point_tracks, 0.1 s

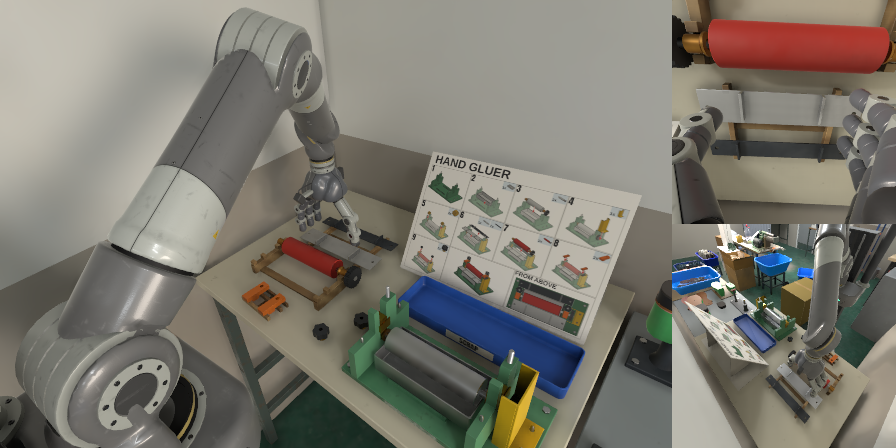R -13 11 1037, 10 83 55, -74 -31 60, 136, tips 0 -81 176, 30 78 178, 0 78 178, -30 78 178. Base. Camera 1518, -10 -83 -55
0: (324.7, 187.5, 0.971)
1: (352.7, 236.9, 0.991)
2: (309.4, 218.5, 1.084)
3: (0.000, -0.081, 0.176)
4: (0.030, 0.078, 0.178)
5: (0.000, 0.078, 0.178)
6: (-0.030, 0.078, 0.178)
base: (0.000, 0.000, 0.000)

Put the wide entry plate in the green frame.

0: (325.3, 188.8, 0.974)
1: (353.2, 238.1, 0.994)
2: (309.9, 219.5, 1.086)
base: (0.000, 0.000, -0.001)
